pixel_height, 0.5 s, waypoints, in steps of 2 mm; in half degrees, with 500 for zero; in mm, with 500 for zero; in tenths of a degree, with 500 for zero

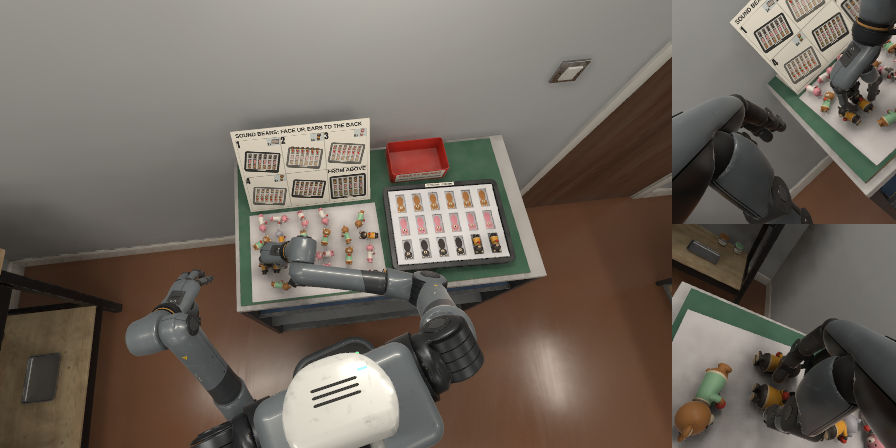R -204 1172 308, 0 100 0, -96 0 27, 12, tips 17 26 124, 25 66 125, 6 44 75, -13 40 67. L -361 982 162, 1 100 0, -6 0 -100, 96, tips 17 13 122, 29 -106 123, 6 -107 125, -18 -107 121. Base. Camera 2093, -1 93 36, 100 1 0

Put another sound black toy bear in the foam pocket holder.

R275264456500500500488t501509498i499492498m500500498r500500498 L200299556 B500500500
